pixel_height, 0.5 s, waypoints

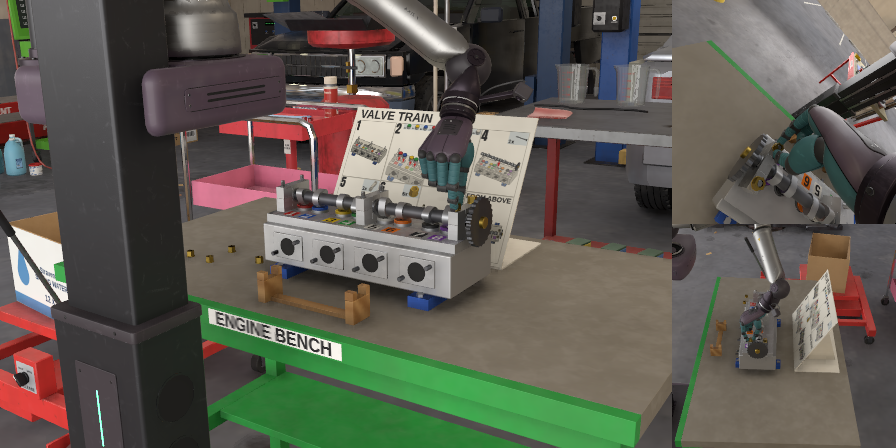R 185 325 1277, 1 100 0, -45 0 -89, 3, tips 16 34 124, 17 57 125, 7 45 63, -10 43 56, -22 42 51. Base. Camera 499, -1 27 96, 100 3 0

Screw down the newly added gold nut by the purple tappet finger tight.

R455200174500566501497t502514496i501487495m500500500r500499500l501499500 B500500500
